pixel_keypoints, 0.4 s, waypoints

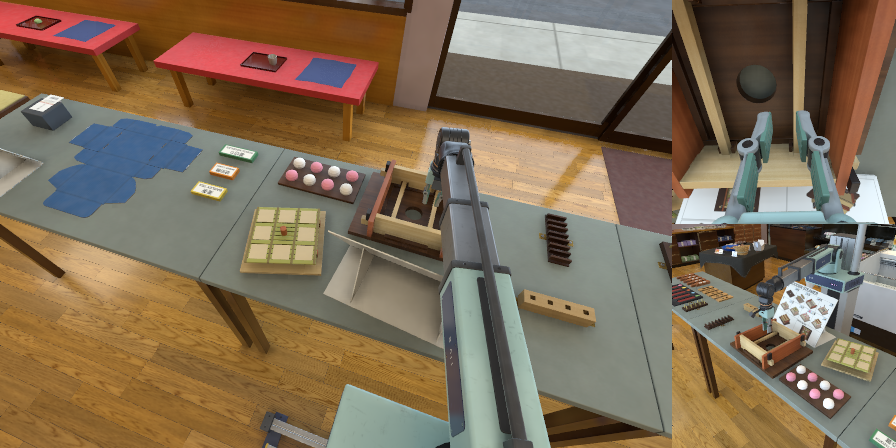R 303 -77 1030, 0 61 79, 94 27 -20, 24. Base. Camera 886, 0 -61 -79

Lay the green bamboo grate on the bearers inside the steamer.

R550424463538465466552468468 B500500500
